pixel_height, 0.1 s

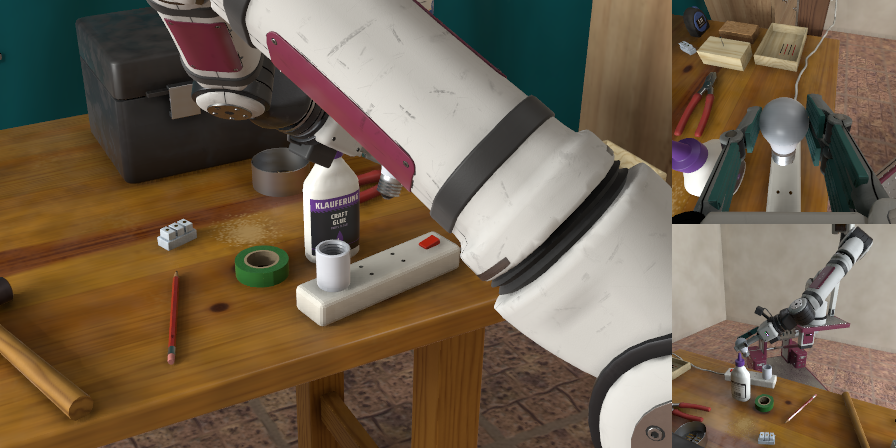R 61 471 999, 64 56 52, 64 -1 -77, 43. Camera 634, -1 49 87, 100 2 0

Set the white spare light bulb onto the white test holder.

R367157167513501485494
